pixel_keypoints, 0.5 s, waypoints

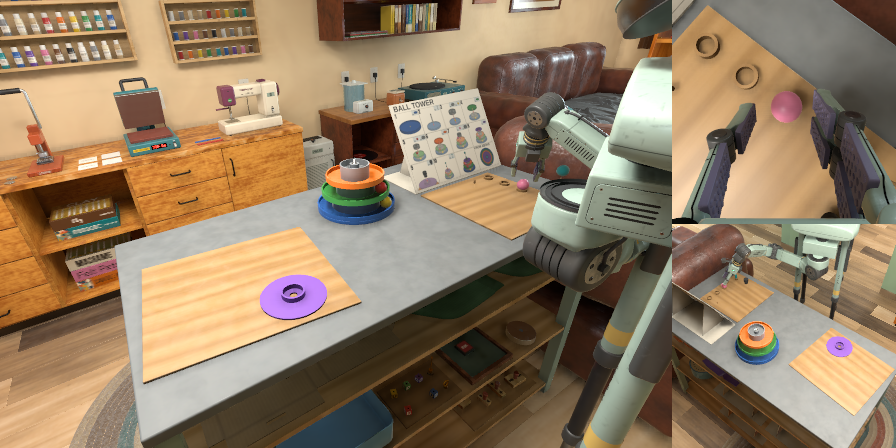R 585 -161 1140, 23 52 83, 93 13 -34, 51. Base. Camera 521, -6 -87 -48

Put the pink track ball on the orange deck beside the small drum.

R693400526672435524698438525 B500500500
